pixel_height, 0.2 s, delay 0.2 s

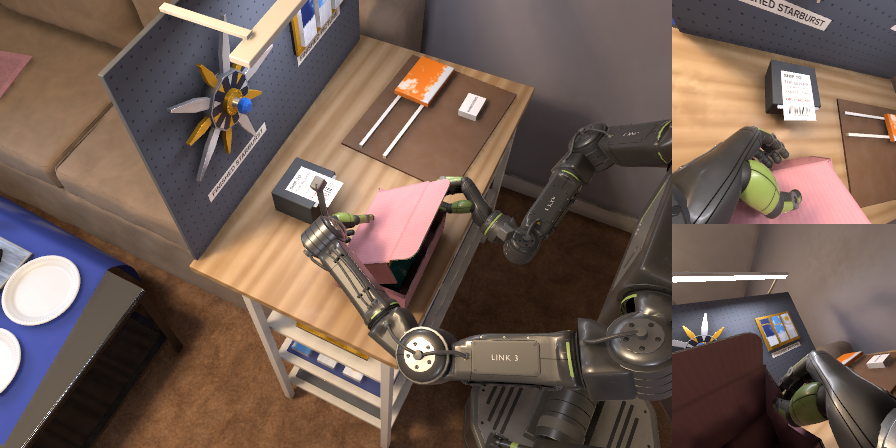R 136 1095 778, -96 20 19, 8 -48 87, 1, tips 16 37 125, 21 56 127, 4 50 124, -12 50 121, -28 49 109. L -20 1121 737, 71 51 48, 69 -63 -35, 46, tips 15 -16 125, 21 -78 125, 4 -77 125, -13 -78 121, -27 -80 109. Base. Camera 1222, -5 84 54, 100 6 0

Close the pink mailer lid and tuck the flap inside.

R430192132500500500508t500495500i500506500m500505500r500505500l500505500 L357218101500500500501t500500500i500499500r500500500l500500500
